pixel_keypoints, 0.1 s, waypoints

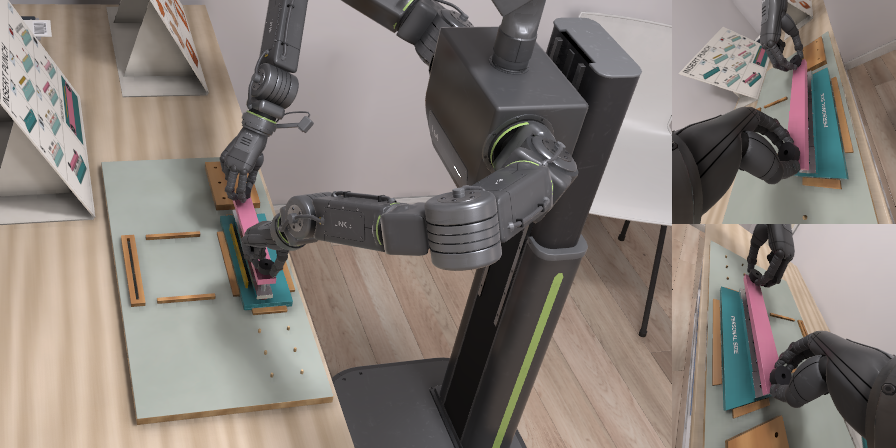R -169 -59 1821, -13 77 63, -47 51 -72, 19, tips 11 24 104, 20 55 105, 4 56 105, -9 36 47, -18 35 43. L -118 70 1670, -13 78 61, 72 50 -48, 19, tips 13 -22 104, 20 -54 105, 6 -54 105, -8 -35 48, -18 -35 43. Base. Camera 1208, 14 -77 -62

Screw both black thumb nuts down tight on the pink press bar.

R412370499413447495400451504t503523491i498489496m500489496r500500500l501499500 L436478499431568500428554499t500477491i498511497m499513494r499499499l500501501 B500500500
